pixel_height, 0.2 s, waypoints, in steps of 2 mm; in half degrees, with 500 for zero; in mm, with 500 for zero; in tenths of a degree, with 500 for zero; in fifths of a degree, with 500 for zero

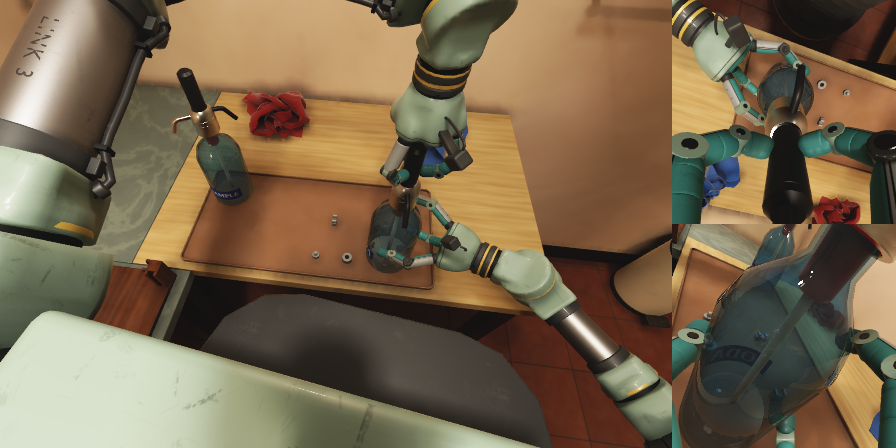R 131 547 348, -80 21 57, 58 -3 82, 106, tips 0 -72 145, 48 28 148, -47 29 147. L 116 374 337, 0 100 0, -75 0 -66, 21, tips 0 21 131, 14 -9 132, -15 -9 132. Base. Head 14 57. Camera 1471, 0 84 54, 100 0 0

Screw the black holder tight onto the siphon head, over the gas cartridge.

R401225462500500501487t500503500i499498500m501498500 L411170549500500500486t500500500i500500500m500500500 B500500500
